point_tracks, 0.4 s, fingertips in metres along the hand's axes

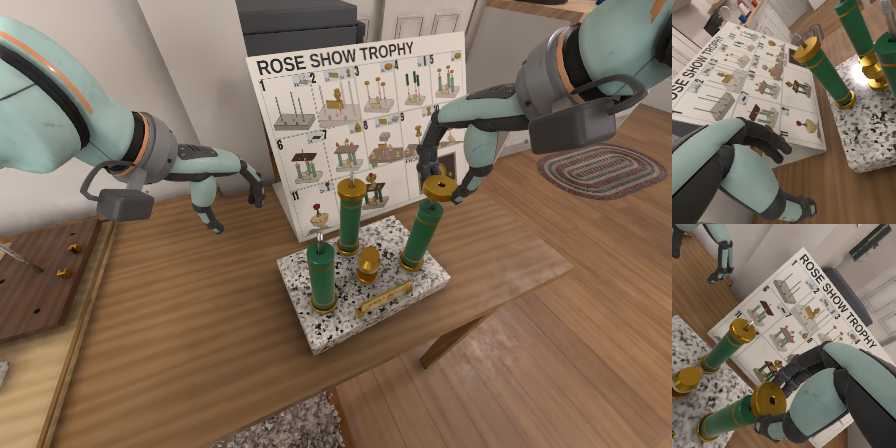R 120 -50 282, 0 65 76, -45 -68 58, 28, tips 13 13 105, 20 55 106, 5 54 106. L -134 -16 337, 2 66 75, -59 61 -53, 49, tips 13 -8 105, 20 -70 105, 5 -70 105. Base. Head 0 21. Camera 368, 0 -67 -74
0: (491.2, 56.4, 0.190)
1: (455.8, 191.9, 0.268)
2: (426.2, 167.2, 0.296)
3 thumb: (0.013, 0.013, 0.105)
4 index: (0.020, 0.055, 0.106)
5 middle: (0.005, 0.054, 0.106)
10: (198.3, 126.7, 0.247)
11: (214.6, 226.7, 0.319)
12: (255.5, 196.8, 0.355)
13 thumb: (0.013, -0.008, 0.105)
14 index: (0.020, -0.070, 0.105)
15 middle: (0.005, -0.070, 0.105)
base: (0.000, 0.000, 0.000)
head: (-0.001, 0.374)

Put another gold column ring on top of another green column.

0: (485.6, 71.3, 0.197)
1: (447.9, 195.2, 0.279)
2: (427.9, 177.7, 0.298)
3 thumb: (0.013, 0.029, 0.103)
4 index: (0.018, 0.046, 0.103)
5 middle: (0.005, 0.047, 0.103)
10: (198.5, 126.7, 0.247)
11: (214.8, 226.6, 0.319)
12: (255.6, 196.8, 0.355)
13 thumb: (0.012, -0.008, 0.105)
14 index: (0.020, -0.071, 0.106)
